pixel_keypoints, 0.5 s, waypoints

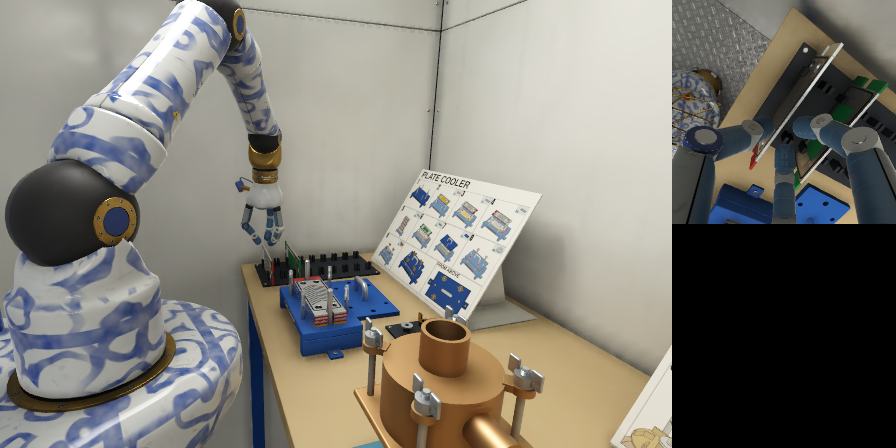R -176 36 961, -7 92 38, 91 -9 39, 20, tips 0 -18 146, 15 9 146, -15 9 146. Base. Camera 1232, 2 -97 -25

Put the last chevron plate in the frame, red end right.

R432475519422540526441537525t500499500i500501500m499500500 B500500500
